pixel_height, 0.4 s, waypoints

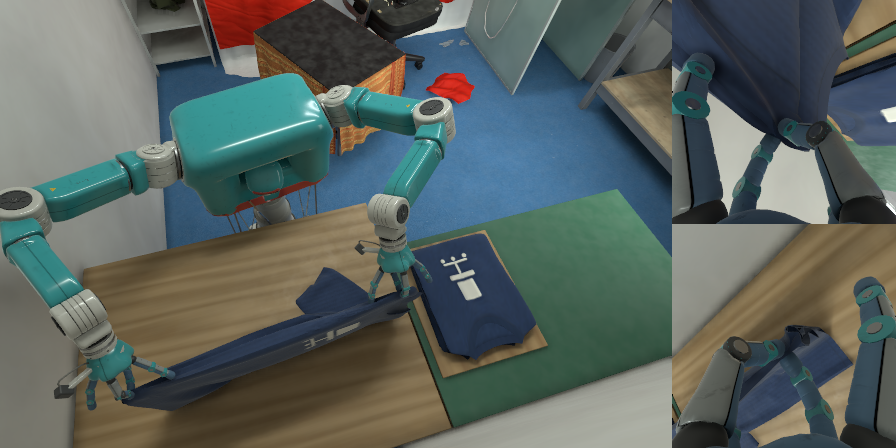R -428 859 96, 18 84 -51, -31 54 78, 0, tips 0 -8 121, 75 0 122, 0 4 119, -84 0 118. L 154 858 319, 20 84 -51, -29 54 79, 1, tips 0 2 122, 75 0 122, 0 -12 124, -75 0 122. Base. Camera 1132, 0 86 50, 100 0 0

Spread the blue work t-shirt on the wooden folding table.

R130391273t500526478i500500500m500468469r500500500 L399289273500500500499t500471473i500500500m500542458r500500500
